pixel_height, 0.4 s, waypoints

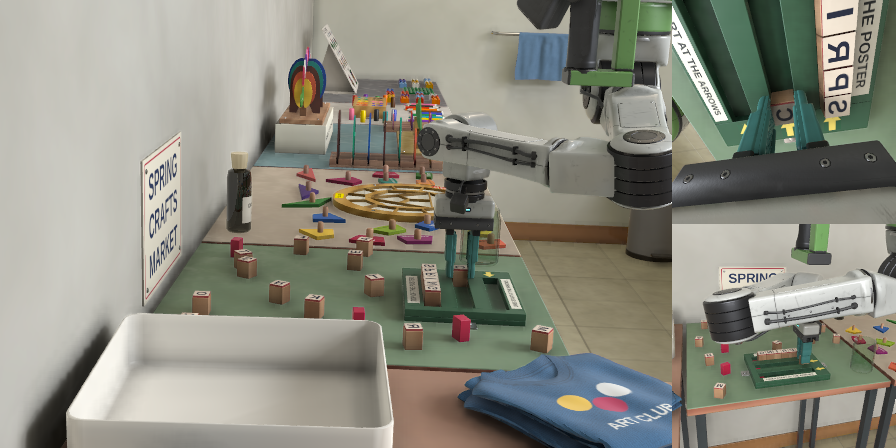R 222 471 1649, 0 100 0, -100 0 4, 24. Base. Camera 508, 1 24 97, 100 -3 0

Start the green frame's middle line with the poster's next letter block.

R459268037500500500511 B500500500
